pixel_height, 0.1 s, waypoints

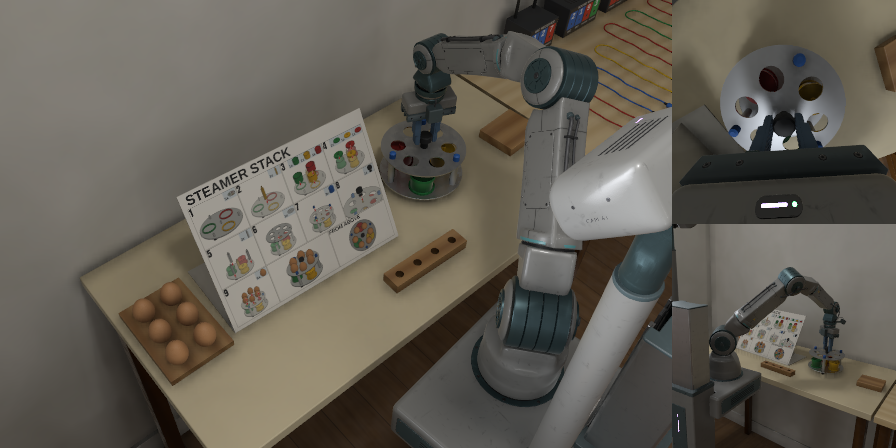R 204 1069 1214, 1 100 1, 97 -1 26, 30. Base. Camera 1187, 0 75 66, 100 0 0

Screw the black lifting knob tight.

R424137115500555501490 B500500500
